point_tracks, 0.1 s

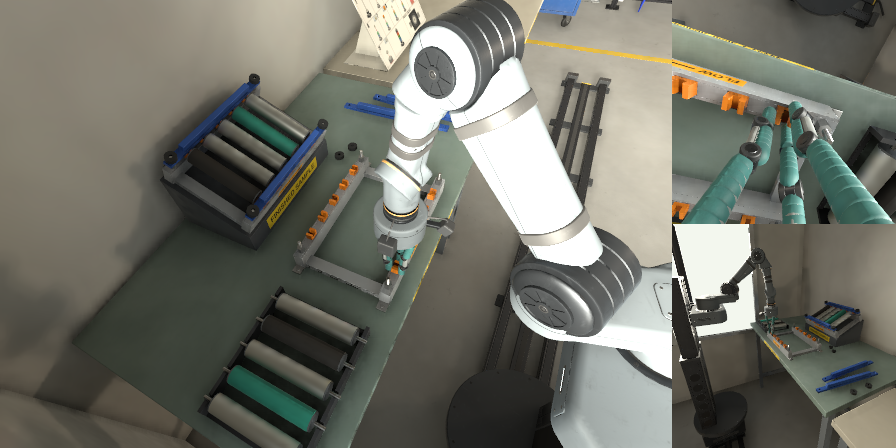R 138 92 832, 10 59 80, 53 65 -55, 19. Base. Camera 799, -10 -59 -80
0: (397.9, 233.4, 0.736)
1: (390.6, 257.3, 0.843)
2: (401.3, 269.7, 0.822)
base: (0.000, 0.000, 0.000)

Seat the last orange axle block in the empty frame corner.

0: (398.0, 233.8, 0.737)
1: (391.6, 258.8, 0.842)
2: (400.3, 268.8, 0.825)
